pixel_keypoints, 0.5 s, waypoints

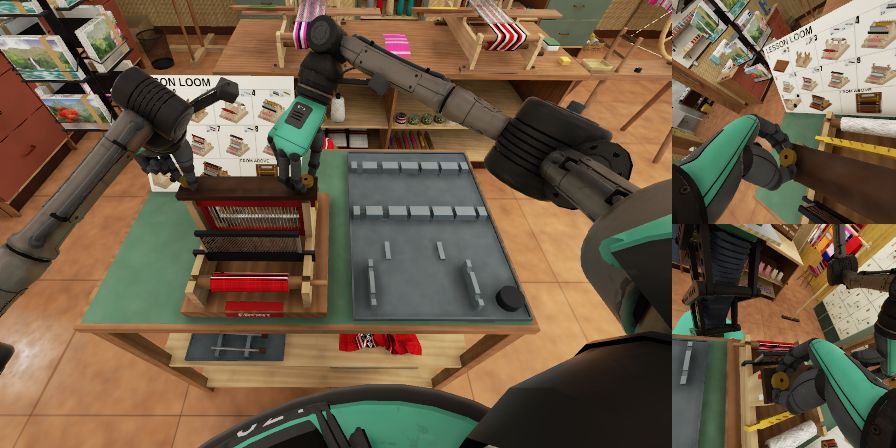R -56 -84 552, 0 60 80, -58 65 -49, 21, tips 14 28 124, 24 65 125, 7 64 125, -10 40 62, -21 39 56. L -275 -84 551, -1 62 78, 70 56 -43, 21, tips 15 -28 124, 24 -64 125, 7 -63 126, -10 -40 64, -21 -39 57. Base. Head -20 51. Camera 1428, 1 -62 -79

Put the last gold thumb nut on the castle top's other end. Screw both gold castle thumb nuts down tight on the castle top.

R462347500474433479462431520t502512497i500496499m499494498r500500496l500501497 L320344498346437501354423496t501487497i499506498m499505497r500500495l500500496 B500500500 E500500
